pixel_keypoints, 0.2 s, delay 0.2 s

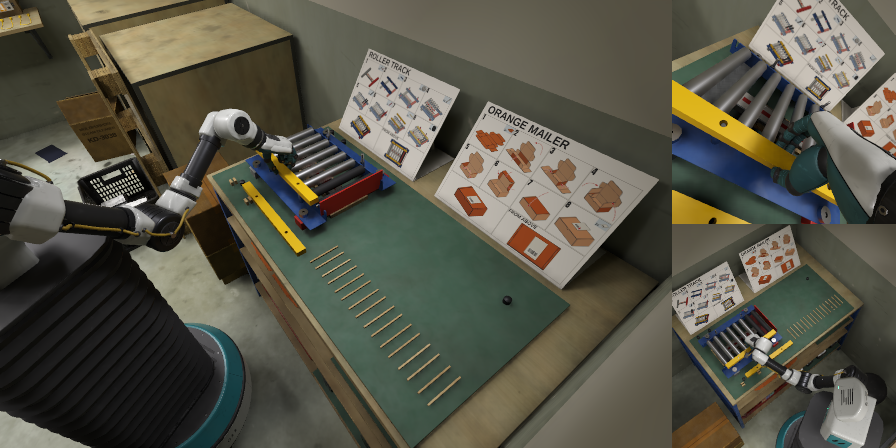R -164 -170 1061, 6 68 73, 82 -45 34, 22, tips 14 28 124, 24 64 125, 6 65 125, -10 43 56, -22 42 51. Base. Camera 757, -6 -68 -73

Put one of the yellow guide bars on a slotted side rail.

R439368507442422509450416504t504531488i498484495m499486494r500499500l500500500 B500500500
